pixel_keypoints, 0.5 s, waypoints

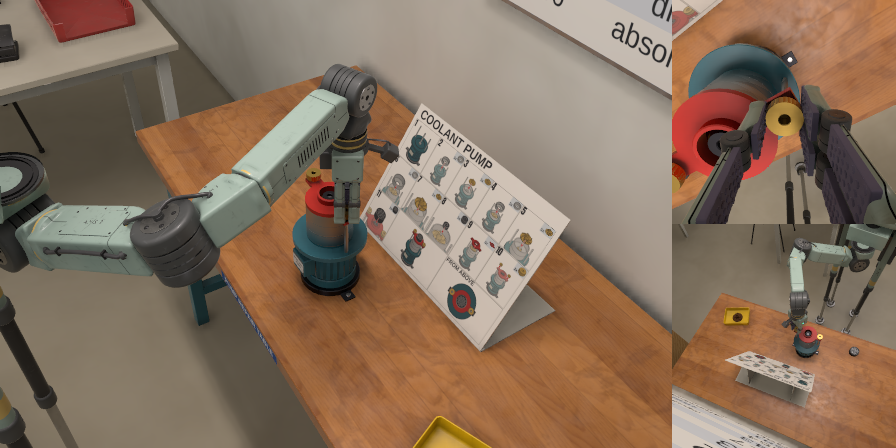R 20 -29 1249, 0 73 68, -1 68 -73, 25. Base. Camera 1809, 0 -73 -68

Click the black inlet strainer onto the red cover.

R511393500510458503510490495 B500500500
